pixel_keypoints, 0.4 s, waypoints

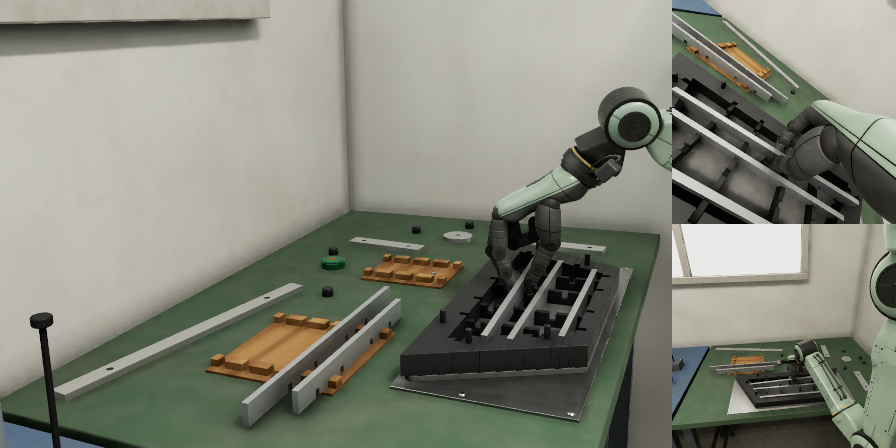R 267 76 1111, 0 97 23, -91 -10 41, 3, tips 19 45 148, 30 67 150, 8 67 149, -14 51 67. Base. Camera 417, -4 -97 -25

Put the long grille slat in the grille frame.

R684454503689578503676576501t502517494i498490496m500493497r500500500
